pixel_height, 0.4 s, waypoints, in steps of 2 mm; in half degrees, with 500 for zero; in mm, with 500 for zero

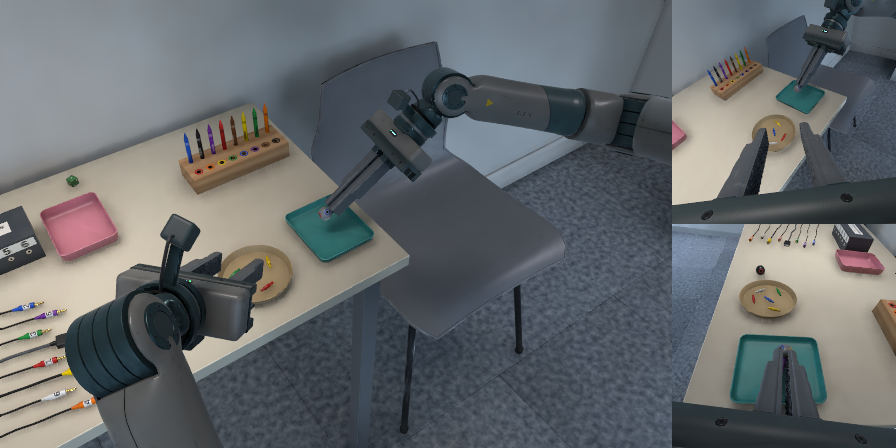R -2 705 744, -70 62 -36, -46 0 89, 5. L -126 562 482, 18 57 80, 98 0 -22, 42. Camera 1519, 0 71 70, 100 0 0

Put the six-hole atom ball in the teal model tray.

R336214394500500500495 L234266479
